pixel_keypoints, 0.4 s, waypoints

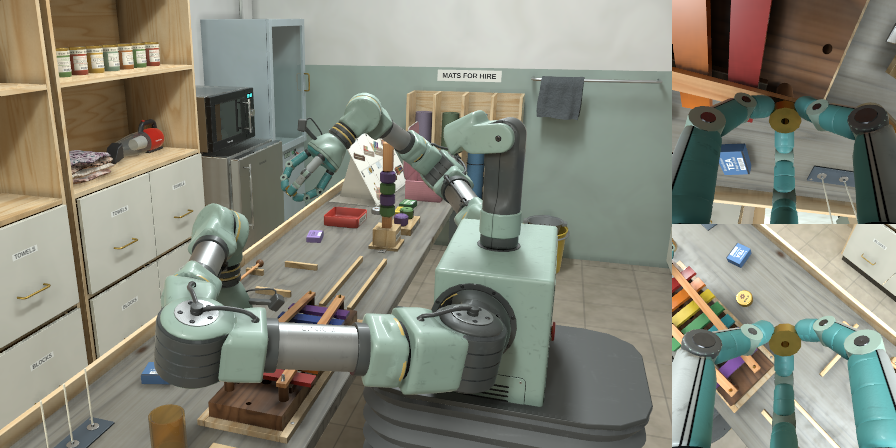R -95 -74 1443, -66 74 -11, -8 7 99, 20, tips 0 -18 145, 17 9 146, -15 9 146. L -188 238 1138, 0 95 30, 42 27 -87, 20, tips 0 19 145, 16 -9 146, -16 -9 146. Base. Camera 665, -1 -95 -30

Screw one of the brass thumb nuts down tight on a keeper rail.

R492390500456448505456449495t501511495i484491492m513493493 L388610501394710507389700495t500490495i488508493m512508493 B500500500
